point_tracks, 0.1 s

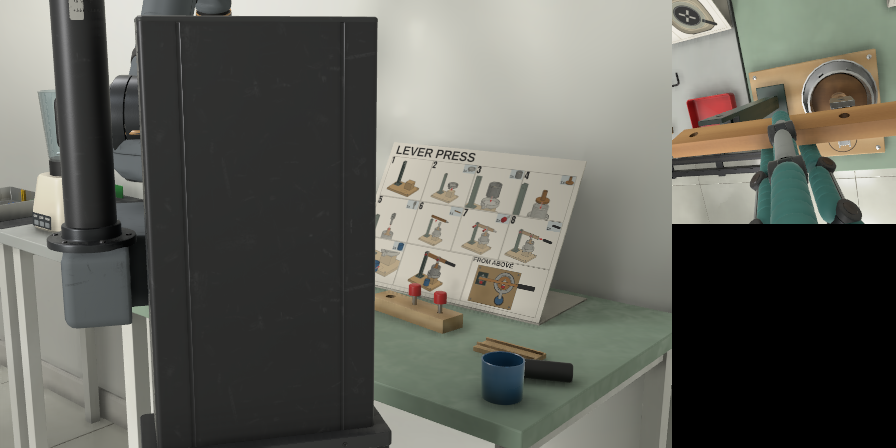R -219 -194 1639, -1 83 56, 98 11 -15, 25. Base. Camera 484, 0 -98 -22
0: (216.5, 63.7, 1.572)
1: (209.4, 120.9, 1.643)
2: (232.1, 123.1, 1.636)
base: (0.000, 0.000, 0.000)

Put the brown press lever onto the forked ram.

0: (217.0, 66.5, 1.572)
1: (212.1, 123.7, 1.642)
2: (230.5, 125.5, 1.637)
